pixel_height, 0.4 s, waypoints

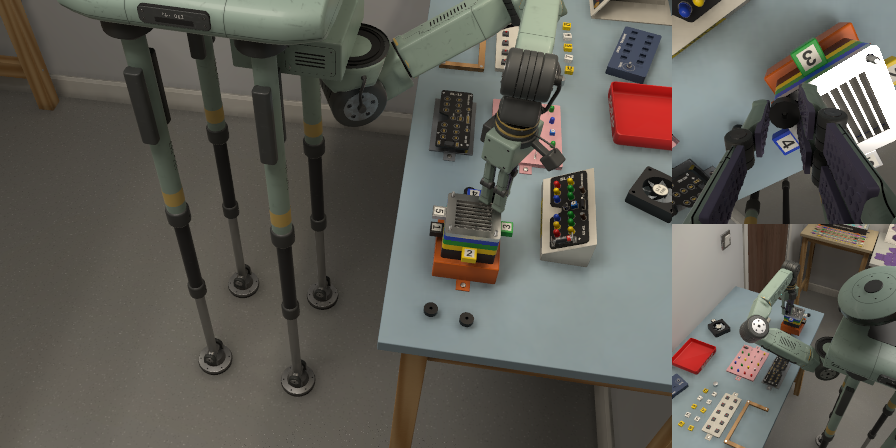R 267 893 815, 0 100 0, -68 0 -74, 22. Base. Camera 1025, 0 77 64, 100 0 0

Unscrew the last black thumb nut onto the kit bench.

R498192134500385500494 B500500500
